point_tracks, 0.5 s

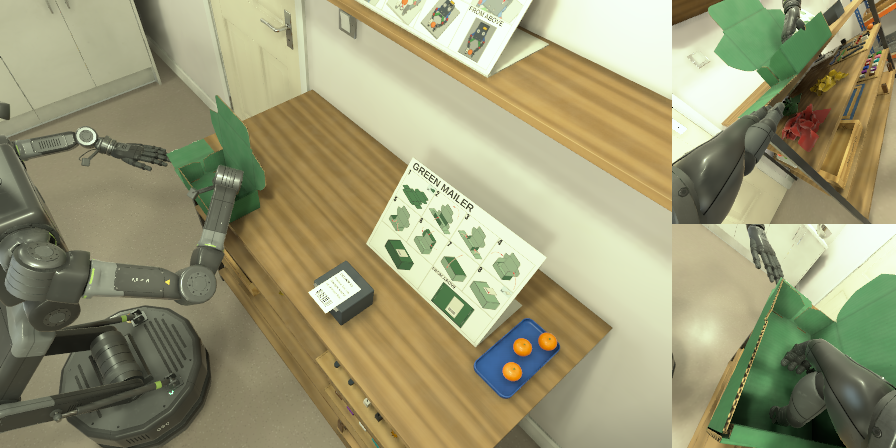R -349 -70 1472, 2 62 79, -43 -71 56, 62, tips 9 8 123, 21 85 125, 4 85 125, -12 86 122, -27 88 109. L -671 -183 1658, 37 60 71, -93 19 32, 29, tips 55 -104 75, 27 -143 97, 5 -153 102, -18 -145 98, -40 -123 85. Base. Camera 1932, 0 -63 -78
0: (217.2, 174.8, 1.377)
1: (229.2, 210.1, 1.449)
2: (221.6, 192.4, 1.495)
3: (0.009, 0.008, 0.123)
4: (0.021, 0.085, 0.125)
5: (0.004, 0.085, 0.125)
6: (-0.012, 0.086, 0.122)
7: (-0.027, 0.088, 0.109)
10: (124.4, 147.9, 1.573)
11: (142.2, 173.5, 1.666)
12: (153.2, 170.3, 1.650)
13: (0.055, -0.104, 0.075)
14: (0.027, -0.143, 0.097)
15: (0.005, -0.153, 0.102)
16: (-0.018, -0.145, 0.098)
17: (-0.040, -0.123, 0.085)
base: (0.000, 0.000, 0.000)

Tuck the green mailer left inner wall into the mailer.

0: (218.4, 179.8, 1.388)
1: (229.5, 214.4, 1.460)
2: (221.9, 196.7, 1.505)
3: (0.015, 0.009, 0.124)
4: (0.021, 0.086, 0.125)
10: (124.6, 127.1, 1.530)
11: (140.7, 155.4, 1.622)
12: (151.2, 154.5, 1.601)
15: (0.004, -0.153, 0.102)
16: (-0.017, -0.145, 0.097)
17: (-0.040, -0.122, 0.085)
